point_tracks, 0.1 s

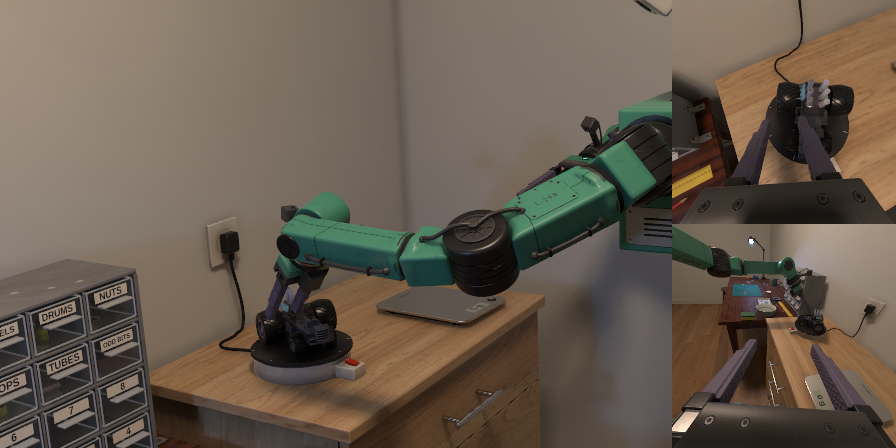R 374 -46 1738, -76 46 -46, -58 -17 80, 80. L -87 143 1607, -30 66 69, 83 -18 53, 40. Camera 614, -7 -97 -22
0: (583.1, 169.1, 1.793)
1: (561.9, 202.0, 1.699)
2: (520.5, 193.7, 1.778)
10: (302.5, 262.8, 1.524)
11: (298.1, 303.8, 1.623)
12: (267.6, 312.0, 1.591)

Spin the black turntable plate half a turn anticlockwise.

0: (582.8, 169.2, 1.793)
1: (561.6, 202.1, 1.699)
2: (520.2, 193.8, 1.778)
10: (287.0, 269.6, 1.521)
11: (268.7, 314.9, 1.603)
12: (259.1, 318.1, 1.591)
